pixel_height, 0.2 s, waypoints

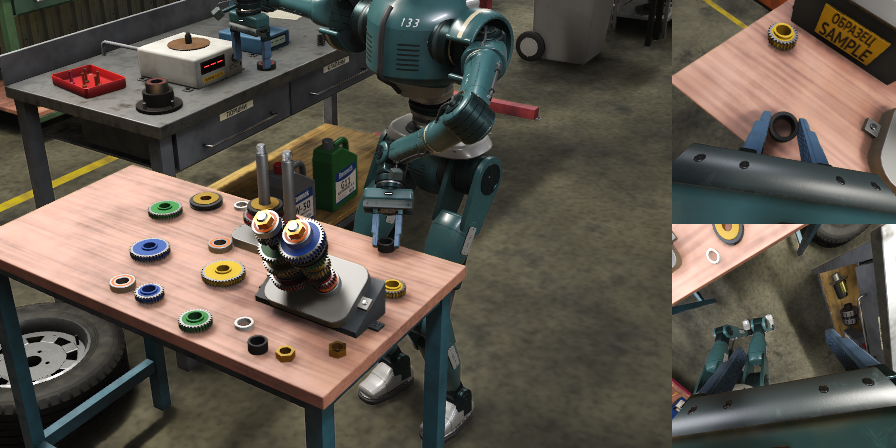R -234 683 2240, 1 100 1, -68 0 73, 110. L 90 958 1737, -10 71 -70, -99 0 14, 37. Base. Camera 985, -1 46 89, 100 2 0

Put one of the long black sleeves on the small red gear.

R251058302 L380228063500505500494 B500500500
